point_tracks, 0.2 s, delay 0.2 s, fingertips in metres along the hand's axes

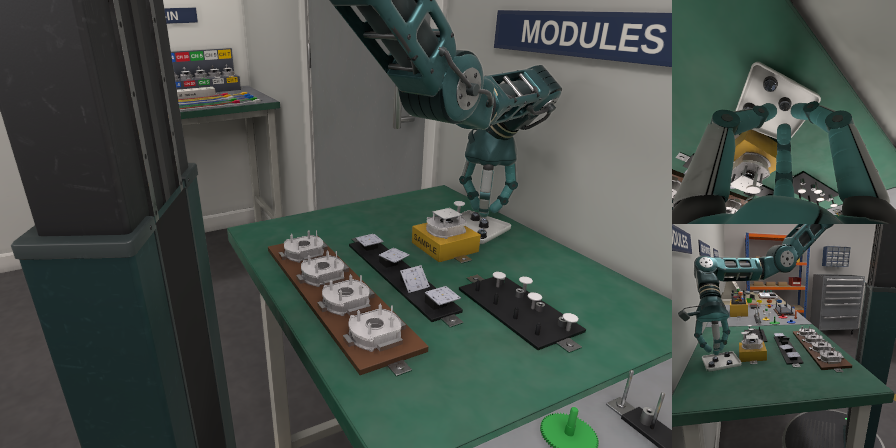R 295 -36 974, 2 91 42, 64 31 -71, 21, tips 0 -19 153, 16 9 153, -16 9 152. Base. Camera 429, -2 -91 -42
0: (490.9, 145.7, 0.924)
1: (475.6, 201.9, 0.988)
2: (493.2, 207.8, 0.960)
3 thumb: (0.000, -0.019, 0.153)
4 index: (0.016, 0.009, 0.153)
5 middle: (-0.016, 0.009, 0.152)
base: (0.000, 0.000, 0.000)

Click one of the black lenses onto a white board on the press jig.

0: (490.5, 153.9, 0.931)
1: (475.2, 209.2, 0.996)
2: (492.9, 215.3, 0.966)
3 thumb: (0.000, -0.019, 0.152)
4 index: (0.016, 0.010, 0.153)
5 middle: (-0.017, 0.010, 0.153)
